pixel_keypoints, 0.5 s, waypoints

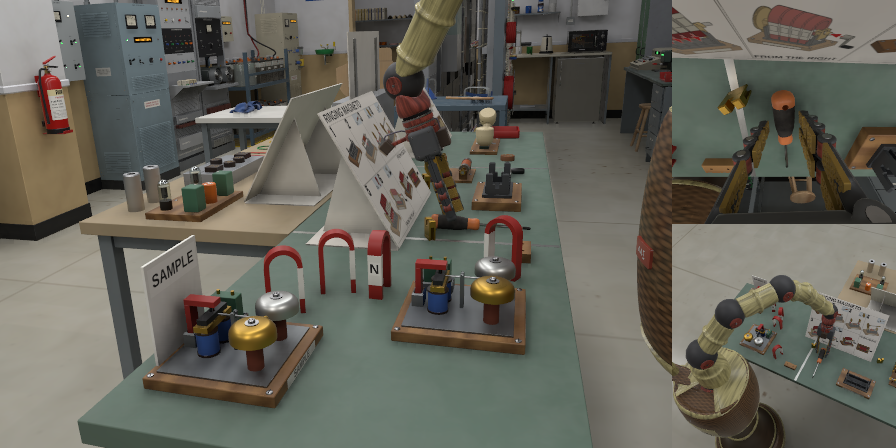R 239 -35 1225, 37 90 21, 22 -31 92, 43. Base. Camera 400, -5 -95 -31

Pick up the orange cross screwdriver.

R593409505612494505613481505 B500500500
